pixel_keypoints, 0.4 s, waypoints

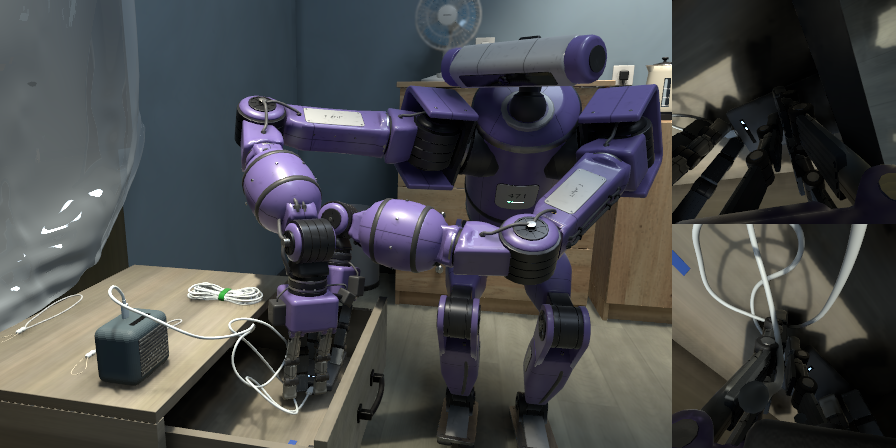R -55 269 926, -5 98 20, -38 -20 90, 6. L -23 239 1019, -11 99 -3, 42 8 90, 5. Camera 894, 0 -97 -23

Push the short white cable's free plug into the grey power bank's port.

R470636500469740505465731499 L494598502490692504484696499
